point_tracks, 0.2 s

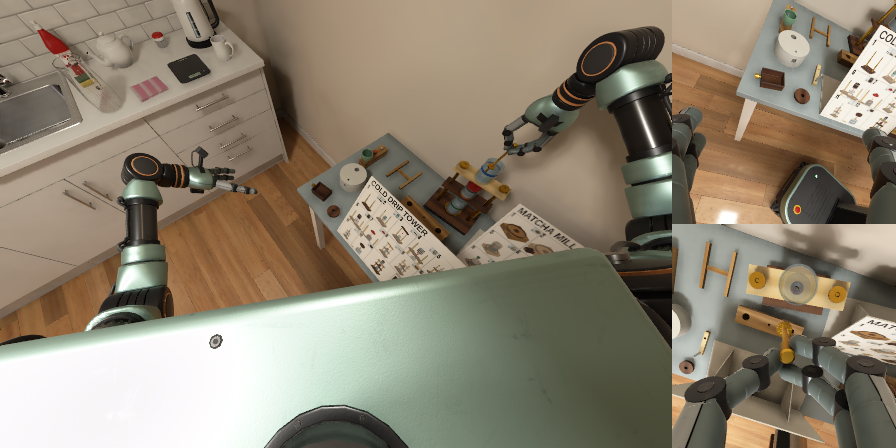R 469 -204 594, 1 32 95, 86 48 -17, 0, tips 0 -8 145, 12 13 147, -12 3 144. L -299 -131 699, 65 -5 76, 69 46 -56, 126, tips 0 75 145, 12 -74 147, -12 -74 147. Base. Camera 890, 0 -43 -90
0: (553.2, 109.9, 0.480)
1: (508.1, 144.5, 0.596)
2: (515.6, 147.7, 0.592)
3: (0.000, -0.008, 0.145)
4: (0.012, 0.013, 0.147)
5: (-0.012, 0.003, 0.144)
10: (196.4, 177.1, 0.608)
11: (250.6, 189.9, 0.658)
12: (229.3, 173.4, 0.740)
13: (0.000, 0.075, 0.145)
14: (0.012, -0.074, 0.147)
15: (-0.012, -0.074, 0.147)
base: (0.000, 0.000, 0.000)

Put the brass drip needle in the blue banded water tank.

0: (567.7, 97.8, 0.480)
1: (519.8, 136.3, 0.594)
2: (527.6, 139.0, 0.591)
3: (0.000, -0.001, 0.142)
4: (0.012, 0.002, 0.144)
5: (-0.012, 0.002, 0.144)
10: (196.6, 176.9, 0.608)
11: (250.8, 189.8, 0.659)
12: (229.4, 173.3, 0.740)
